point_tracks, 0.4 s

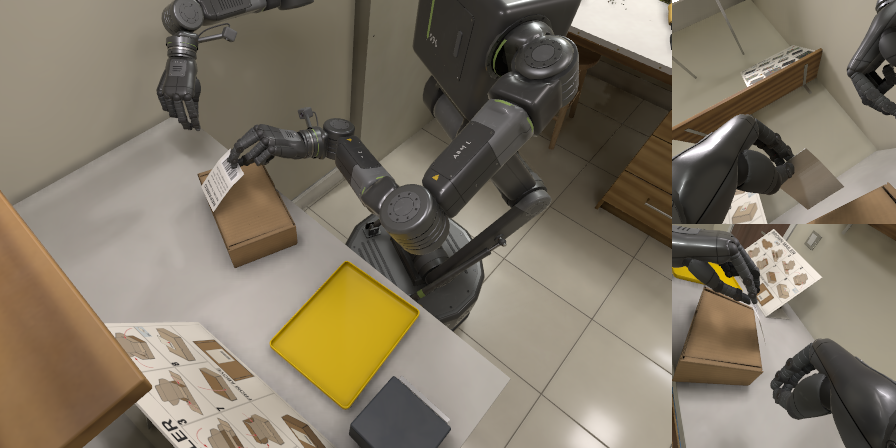R -318 -223 1001, -1 76 65, -4 64 -76, 0, tips 16 42 123, 24 50 125, 6 49 125, -10 41 60, -22 41 55. L -202 -126 911, -82 56 11, 37 38 85, 0, tips 15 -43 123, 23 -52 125, 6 -52 124, -10 -43 55, -22 -41 51. Base. Camera 1664, 1 -58 -81
0: (181.2, 70.1, 0.924)
1: (193.5, 120.9, 1.009)
2: (191.0, 125.2, 0.994)
3: (0.016, 0.042, 0.123)
4: (0.024, 0.050, 0.125)
5: (0.006, 0.049, 0.125)
6: (-0.010, 0.041, 0.060)
7: (-0.022, 0.041, 0.055)
10: (283.3, 126.6, 0.898)
11: (238.0, 163.4, 0.920)
12: (232.5, 158.5, 0.903)
13: (0.015, -0.043, 0.123)
14: (0.023, -0.052, 0.125)
15: (0.006, -0.052, 0.124)
16: (-0.010, -0.043, 0.055)
17: (-0.022, -0.041, 0.051)
base: (0.000, 0.000, 0.000)

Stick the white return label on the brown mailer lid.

0: (187.4, 86.4, 0.906)
1: (199.5, 136.6, 0.992)
2: (196.9, 141.3, 0.976)
3: (0.016, 0.044, 0.123)
4: (0.024, 0.049, 0.125)
5: (0.006, 0.048, 0.124)
6: (-0.010, 0.041, 0.059)
7: (-0.021, 0.041, 0.054)
10: (295.3, 132.5, 0.932)
11: (251.5, 168.2, 0.953)
12: (246.5, 163.5, 0.936)
13: (0.016, -0.072, 0.108)
14: (0.019, -0.034, 0.116)
15: (0.004, -0.037, 0.115)
16: (-0.010, -0.043, 0.056)
17: (-0.021, -0.041, 0.051)
